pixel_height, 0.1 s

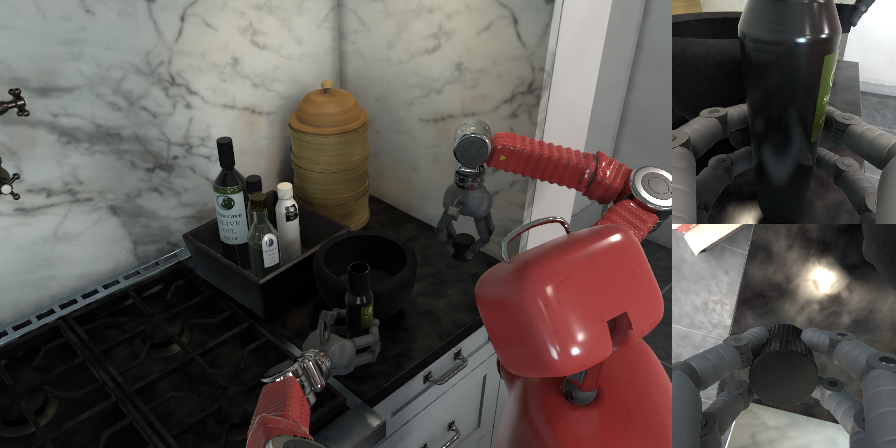R 238 771 1104, 0 100 0, -87 0 49, 22, tips 20 -18 146, 18 20 146, -18 17 145, -18 -16 146. L 14 823 922, 49 22 84, 86 0 -51, 41, tips 19 29 146, 18 -28 146, -18 -28 145, -18 29 146. Camera 907, -2 54 84, 100 4 0

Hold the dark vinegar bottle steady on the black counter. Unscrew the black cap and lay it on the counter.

R461266082500504500485t496531483i505456472m505462477r505539475 L358326084500500500485t500468487i500543479m500542480r500455478
